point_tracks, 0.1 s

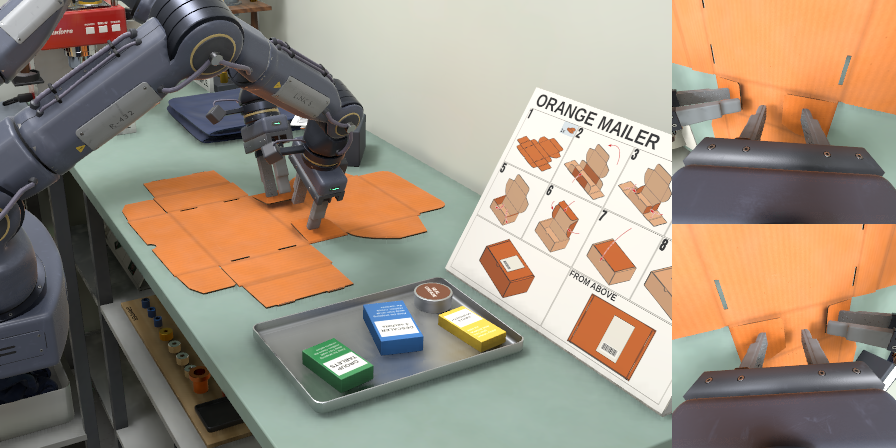R -49 -24 1490, -21 66 72, -44 -72 54, 49. L -103 -63 1576, 21 98 2, -44 7 90, 50. Base. Camera 625, 0 -91 -41
0: (319.6, 156.9, 1.404)
1: (314.2, 223.6, 1.471)
2: (296.8, 194.0, 1.509)
10: (261.7, 120.5, 1.573)
11: (269.0, 189.4, 1.608)
12: (283.9, 185.1, 1.545)
base: (0.000, 0.000, 0.000)

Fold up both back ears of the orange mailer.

0: (324.0, 158.1, 1.409)
1: (318.7, 224.4, 1.477)
2: (301.8, 194.3, 1.515)
10: (268.2, 120.8, 1.583)
11: (275.4, 189.3, 1.616)
12: (289.8, 185.0, 1.553)
base: (0.000, 0.000, 0.001)
